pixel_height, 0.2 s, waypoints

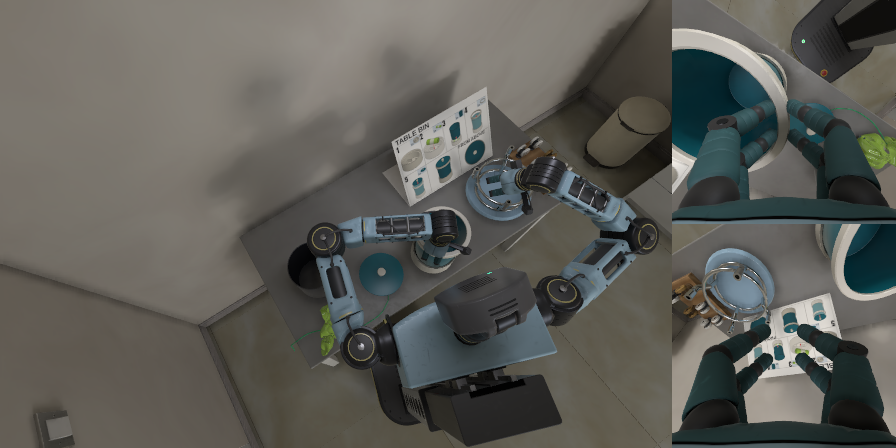R 396 953 520, -9 91 41, -98 0 -22, 26, tips 19 -21 131, 19 21 131, -19 21 131, -19 -21 131. L 211 1085 362, 5 100 2, -46 4 -89, 8, tips 19 9 131, 19 -15 131, -19 -14 131, -19 11 131. Base. Camera 1313, -8 91 40, 100 9 0

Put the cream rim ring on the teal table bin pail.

R500183360500500500501t500500500i500501500m500500500r500500500 L433251228500500500506t500504500i500496500m500496500r500504500 B500500500
